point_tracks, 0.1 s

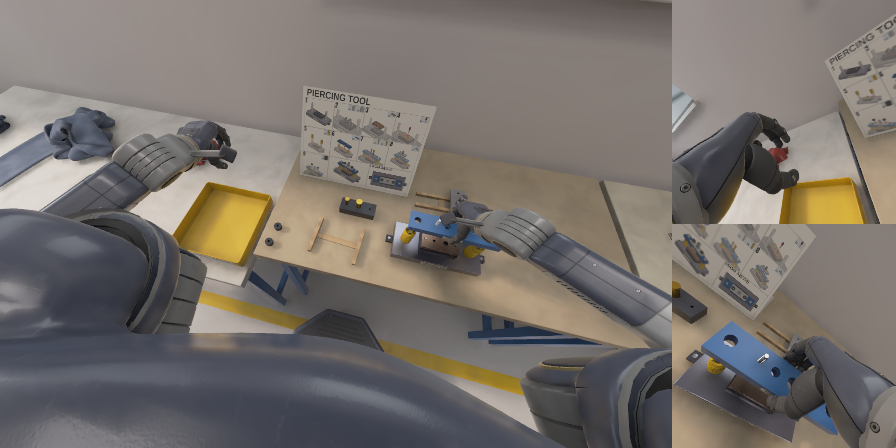R 320 16 610, 0 48 88, 24 -85 47, 48, tips 17 14 125, 20 77 126, 3 77 126, -12 76 122, -28 75 109. L -286 -179 570, -3 14 99, 7 99 -14, 43, tips 15 -18 124, 24 -75 126, 6 -75 126, -10 -40 66, -21 -39 59. Base. Head 14 62. Camera 693, 0 -47 -88
0: (476.8, 204.5, 0.504)
1: (452.5, 240.0, 0.594)
2: (452.3, 218.5, 0.625)
3: (0.017, 0.014, 0.125)
4: (0.020, 0.077, 0.126)
5: (0.003, 0.077, 0.126)
6: (-0.012, 0.076, 0.122)
7: (-0.028, 0.075, 0.109)
10: (194.5, 125.9, 0.451)
11: (222.7, 164.4, 0.565)
12: (222.5, 141.1, 0.574)
13: (0.015, -0.018, 0.124)
14: (0.024, -0.075, 0.126)
15: (0.006, -0.075, 0.126)
16: (-0.010, -0.040, 0.066)
17: (-0.021, -0.039, 0.059)
base: (0.000, 0.000, 0.000)
head: (0.247, 1.082)

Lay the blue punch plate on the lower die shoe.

0: (477.4, 203.7, 0.501)
1: (452.8, 237.0, 0.594)
2: (452.7, 220.1, 0.619)
3: (0.014, 0.056, 0.111)
4: (0.020, 0.054, 0.120)
5: (0.005, 0.063, 0.122)
6: (-0.011, 0.070, 0.121)
7: (-0.027, 0.073, 0.109)
10: (194.1, 126.0, 0.450)
11: (222.4, 164.5, 0.565)
12: (222.2, 141.1, 0.574)
13: (0.014, -0.017, 0.124)
16: (-0.010, -0.040, 0.065)
head: (0.247, 1.080)
